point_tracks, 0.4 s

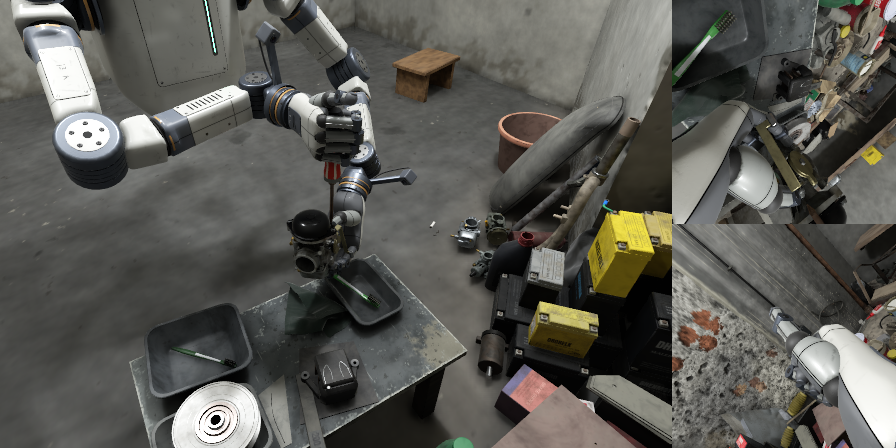R 60 -142 605, 100 7 -5, -8 63 -78, 0, tips 67 94 80, 22 42 70, 5 41 71, -11 37 69, -29 45 73. L -13 47 745, -47 38 -79, -9 -92 -39, 50, tips 12 -14 124, 23 -70 125, 5 -87 125, -17 -85 121, -26 -73 108. Camera 916, -2 -77 -64
0: (292.9, 116.3, 0.611)
1: (378.1, 118.5, 0.612)
2: (378.0, 124.9, 0.597)
3: (0.067, 0.094, 0.080)
4: (0.022, 0.042, 0.070)
5: (0.005, 0.041, 0.071)
6: (-0.011, 0.037, 0.069)
7: (-0.029, 0.045, 0.073)
10: (357.4, 223.3, 0.840)
11: (325.5, 231.7, 0.731)
12: (329.4, 267.9, 0.759)
13: (0.012, -0.014, 0.124)
14: (0.023, -0.070, 0.125)
15: (0.005, -0.087, 0.125)
16: (-0.017, -0.085, 0.121)
17: (-0.026, -0.073, 0.108)

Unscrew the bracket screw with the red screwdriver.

0: (296.6, 112.9, 0.620)
1: (378.8, 126.2, 0.595)
2: (374.4, 132.6, 0.581)
3: (0.064, 0.096, 0.080)
4: (0.022, 0.043, 0.067)
5: (0.005, 0.042, 0.067)
6: (-0.011, 0.038, 0.065)
7: (-0.029, 0.044, 0.073)
10: (350.8, 221.7, 0.845)
11: (326.5, 236.4, 0.733)
12: (330.6, 264.5, 0.755)
13: (0.016, -0.040, 0.120)
14: (0.020, -0.055, 0.121)
15: (0.005, -0.070, 0.122)
16: (-0.009, -0.077, 0.120)
17: (-0.034, -0.072, 0.109)
